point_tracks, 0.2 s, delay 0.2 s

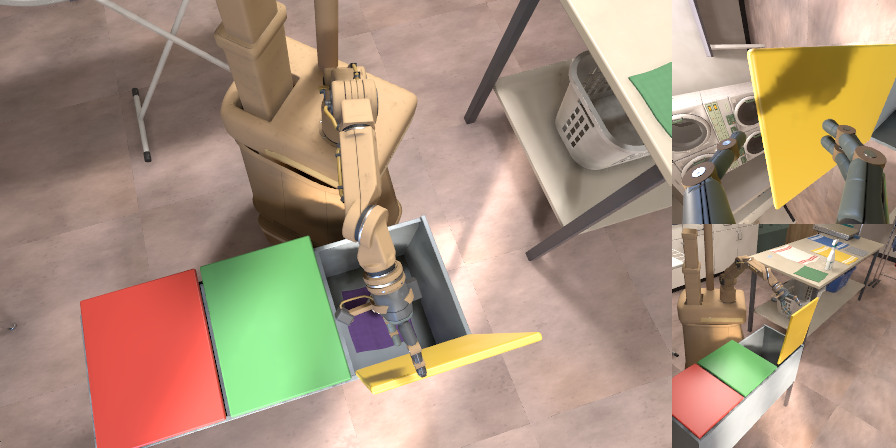R 118 202 717, 33 89 31, -17 -27 95, 76, tips 0 -46 122, 10 45 123, -10 45 123. Camera 1780, 0 -33 -95
0: (386.9, 286.3, 0.680)
1: (420.0, 367.9, 0.672)
2: (400.0, 335.1, 0.763)
3: (0.000, -0.046, 0.122)
4: (0.010, 0.045, 0.123)
5: (-0.010, 0.045, 0.123)

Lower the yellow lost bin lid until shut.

0: (390.7, 306.2, 0.689)
1: (424.4, 386.8, 0.680)
2: (404.2, 352.2, 0.772)
3: (0.000, -0.047, 0.122)
4: (0.010, 0.046, 0.123)
5: (-0.010, 0.044, 0.123)
